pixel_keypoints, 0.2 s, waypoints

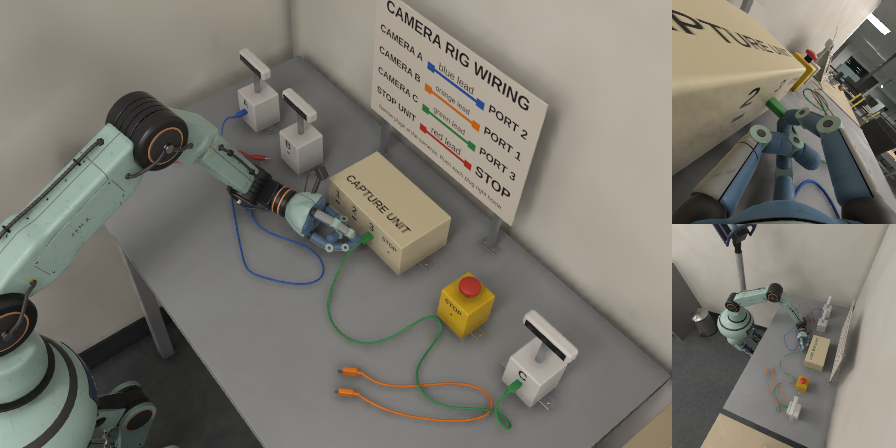R 38 28 1416, 86 44 -24, -48 59 -64, 13, tips 0 28 100, 5 5 145, -6 4 145. Base. Camera 2010, 0 -63 -77

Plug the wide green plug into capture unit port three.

R467480500523510502512530497t500500500i509505500m491505500
